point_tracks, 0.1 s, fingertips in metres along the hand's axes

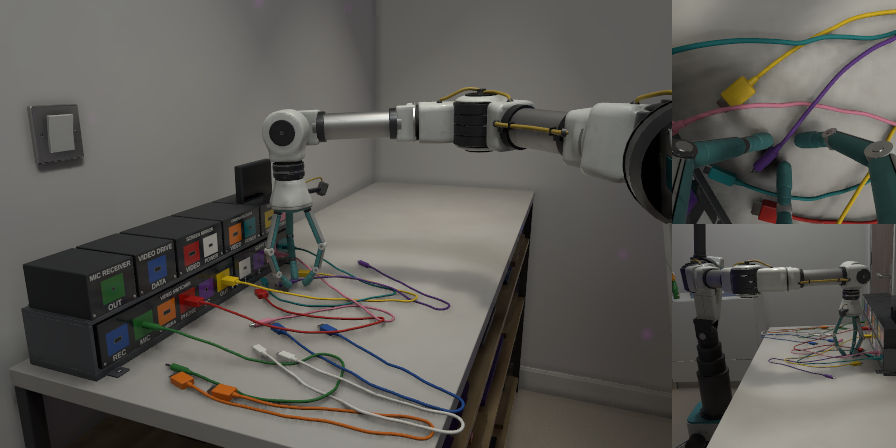R -79 110 1075, 5 97 25, 21 24 -95, 25, tips 0 -19 200, 16 9 199, -16 10 200. Base. Camera 393, -1 -97 -25
0: (291.2, 219.7, 1.045)
1: (293.7, 274.7, 1.096)
2: (296.9, 282.3, 1.053)
3 thumb: (0.000, -0.019, 0.200)
4 index: (0.016, 0.009, 0.199)
5 middle: (-0.016, 0.010, 0.200)
base: (0.000, 0.000, 0.000)

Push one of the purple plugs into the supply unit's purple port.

0: (289.7, 219.7, 1.044)
1: (294.3, 274.7, 1.095)
2: (298.5, 282.0, 1.053)
4 index: (0.016, 0.009, 0.200)
